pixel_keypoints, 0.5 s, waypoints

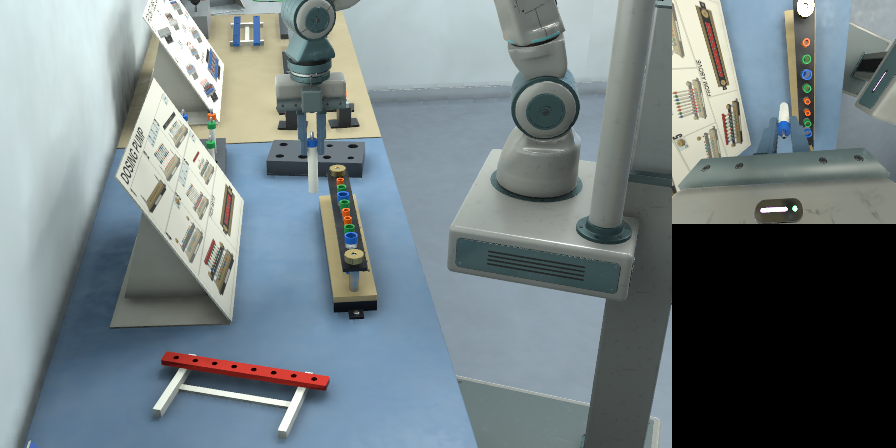R -39 -129 1545, 2 88 47, 100 -5 6, 17. Base. Camera 844, -1 -88 -48

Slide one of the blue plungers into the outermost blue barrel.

R510318447506425448517425448 B500500500
